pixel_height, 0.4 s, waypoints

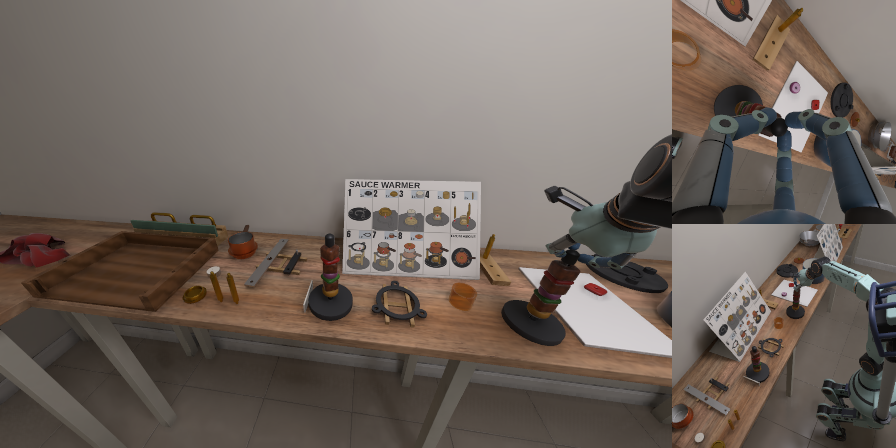R 480 262 375, 33 79 53, 94 -31 -12, 16, tips 0 -19 146, 9 5 143, -16 10 146. Base. Camera 478, 0 47 88, 100 0 0

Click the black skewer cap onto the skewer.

R570253208500500500485t500508497i498499499m508490496 B500500500
